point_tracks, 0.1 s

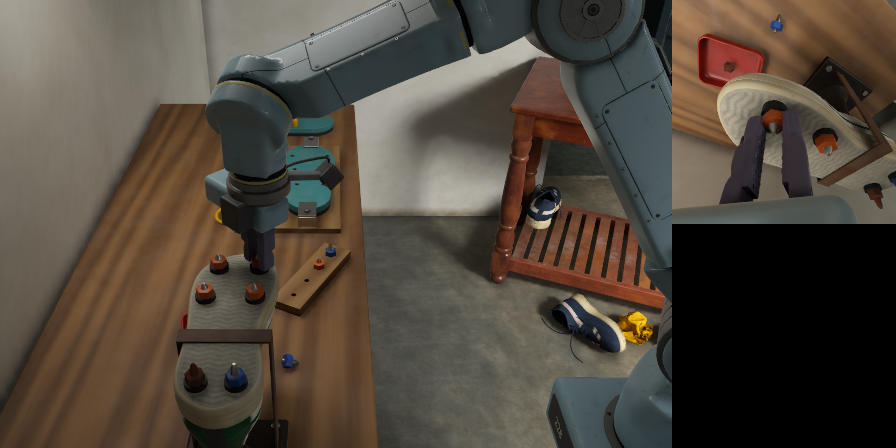R -86 39 799, -1 83 55, 71 40 -58, 15. Camera 681, 1 -83 -55
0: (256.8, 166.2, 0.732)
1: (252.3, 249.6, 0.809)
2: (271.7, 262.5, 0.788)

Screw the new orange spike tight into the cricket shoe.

0: (253.0, 167.0, 0.731)
1: (256.8, 252.0, 0.805)
2: (260.7, 261.6, 0.789)
